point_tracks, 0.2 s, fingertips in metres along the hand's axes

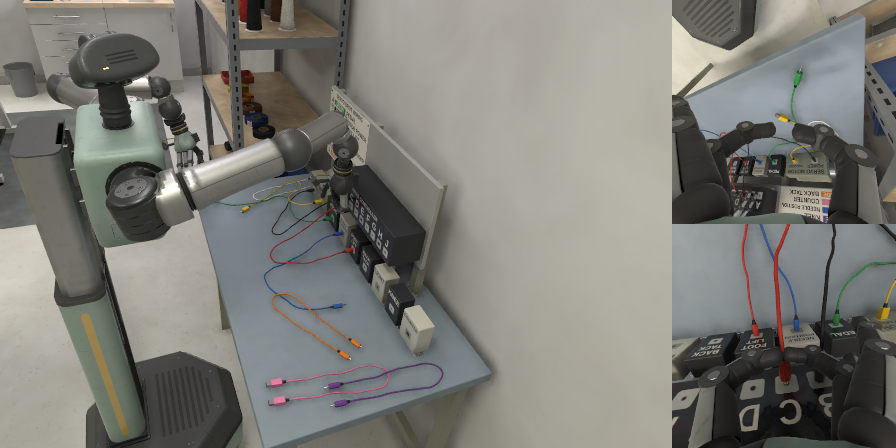R 4 -52 1504, -10 75 65, -34 -65 68, 0, tips 0 -10 129, 23 79 144, 0 7 131, -23 78 145. L -507 -201 1697, 29 85 44, 15 -50 85, 16, tips 0 18 129, 23 -101 131, 0 -16 130, -23 -103 129. Base. Camera 1020, 8 -81 -59
0: (340.3, 177.3, 1.426)
1: (337.3, 209.1, 1.497)
2: (335.2, 205.3, 1.511)
3 thumb: (0.000, -0.010, 0.129)
4 index: (0.023, 0.079, 0.144)
5 middle: (0.000, 0.007, 0.131)
6 ring: (-0.023, 0.078, 0.145)
10: (183.4, 138.4, 1.644)
11: (199.5, 166.7, 1.712)
12: (195.6, 170.6, 1.682)
13 thumb: (0.000, 0.018, 0.129)
14 index: (0.023, -0.101, 0.131)
15 middle: (0.000, -0.016, 0.130)
16 ring: (-0.023, -0.103, 0.129)
base: (0.000, 0.000, 0.000)

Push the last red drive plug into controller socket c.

0: (341.7, 177.0, 1.427)
1: (338.6, 208.8, 1.499)
2: (336.5, 204.9, 1.513)
3 thumb: (0.000, 0.002, 0.120)
5 middle: (0.000, -0.014, 0.115)
6 ring: (-0.023, 0.079, 0.144)
10: (183.3, 138.4, 1.643)
11: (199.4, 166.7, 1.712)
12: (195.5, 170.6, 1.682)
13 thumb: (0.000, 0.017, 0.129)
14 index: (0.023, -0.103, 0.129)
15 middle: (0.000, -0.017, 0.130)
16 ring: (-0.023, -0.104, 0.129)
